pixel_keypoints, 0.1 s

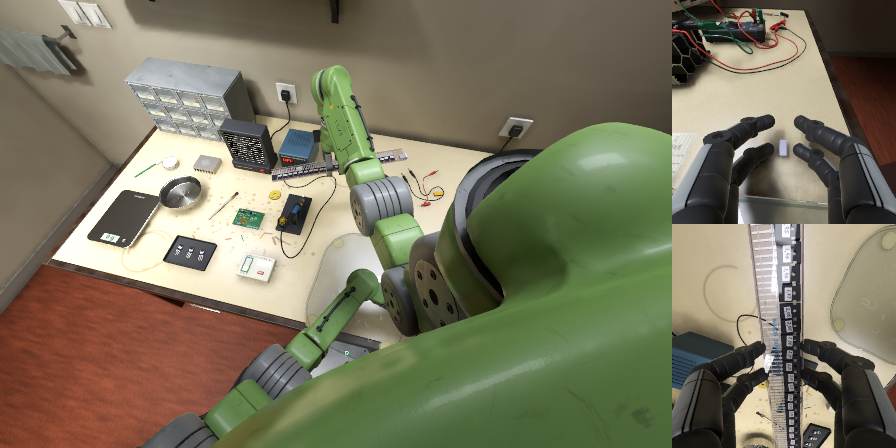R -8 -181 823, 0 49 87, 17 86 -49, 37, tips 17 -27 145, 18 26 145, -18 27 146, -18 -27 146. L 266 270 787, 80 45 40, -24 84 -48, 20, tips 18 18 146, 18 -18 146, -18 -19 146, -18 19 146. Head -32 60. Camera 846, 0 -49 -87

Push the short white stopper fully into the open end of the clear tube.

R496364499495402495498418504t501537482i504451470m504451470r504550470 L561616500590649498591624503t500500500i500500500m500500500r500500500
